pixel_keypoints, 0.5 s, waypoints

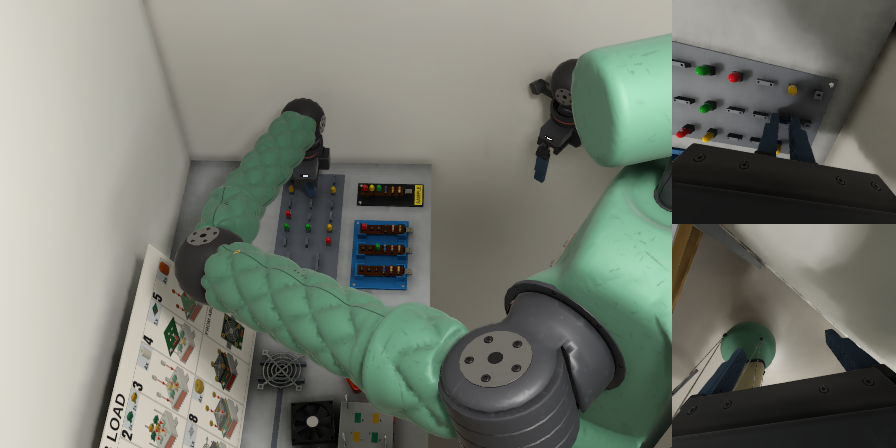R 444 -132 1781, 5 59 80, 68 -61 41, 110. L -52 -79 1905, 6 59 80, 8 -80 59, 15. Base. Camera 2359, -6 -59 -80

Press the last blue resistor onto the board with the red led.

R728339500700429500737372500 L470382493476429493474445495 B500500500
